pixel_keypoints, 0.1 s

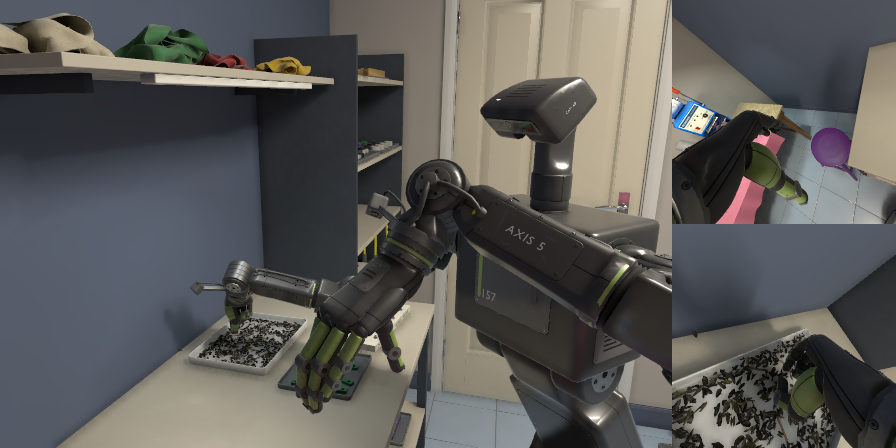R -281 297 1412, 1 97 24, -24 -23 94, 3, tips 17 34 107, 18 61 108, 6 43 74, -10 41 66, -22 39 59. L 19 169 569, 1 97 24, 88 -13 46, 96, tips 15 12 123, 21 -106 124, 4 -106 125, -13 -107 122, -28 -104 102. Base. Camera 662, -1 -97 -24

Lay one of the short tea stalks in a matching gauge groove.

R391606499393670496393662502t500500500i500500500m500500499r500500499l500500499 L516572500559705500469745501 B500500500
